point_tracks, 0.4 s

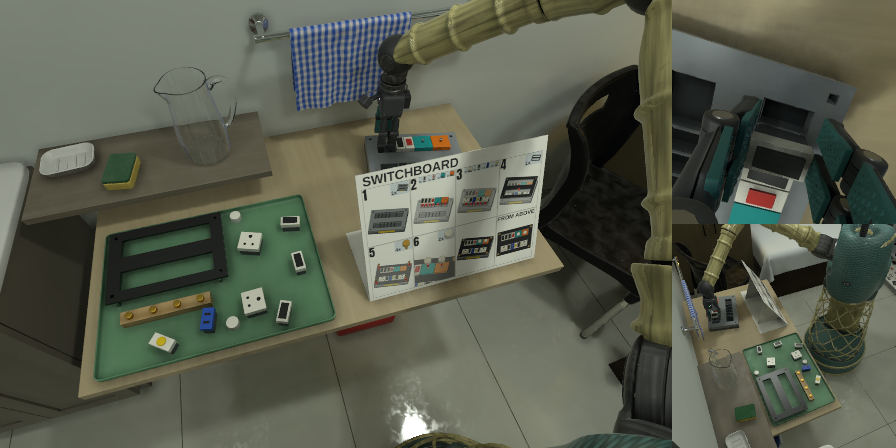R 137 -250 1036, 0 57 82, -6 -82 57, 46. Base. Camera 800, 0 -57 -82
0: (389.7, 96.0, 0.938)
1: (386.1, 141.1, 1.017)
2: (382.8, 125.0, 1.055)
base: (0.000, 0.000, 0.000)

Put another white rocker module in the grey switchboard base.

0: (391.3, 98.0, 0.943)
1: (387.3, 141.3, 1.026)
2: (384.5, 128.1, 1.057)
